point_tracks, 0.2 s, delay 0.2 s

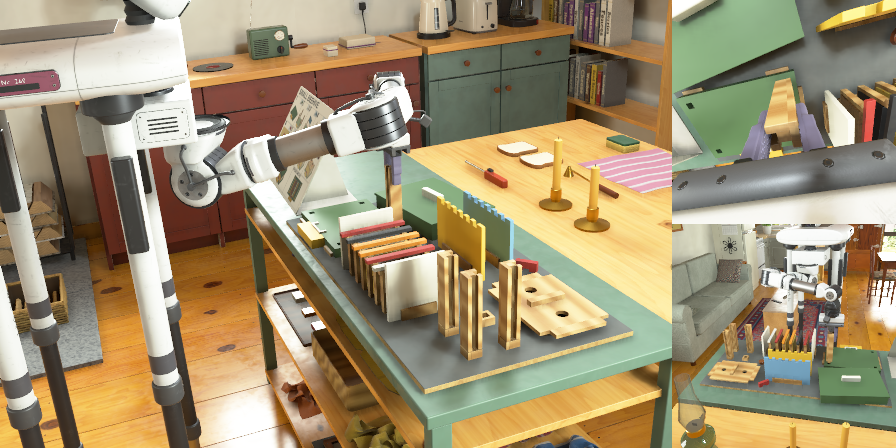R 138 -112 1849, 7 91 40, 34 36 -87, 30. Base. Camera 807, -7 -92 -39
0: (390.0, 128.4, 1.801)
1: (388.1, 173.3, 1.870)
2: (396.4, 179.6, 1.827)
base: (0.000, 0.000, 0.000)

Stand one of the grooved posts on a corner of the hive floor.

0: (390.1, 132.3, 1.804)
1: (388.9, 177.8, 1.869)
2: (395.5, 182.7, 1.834)
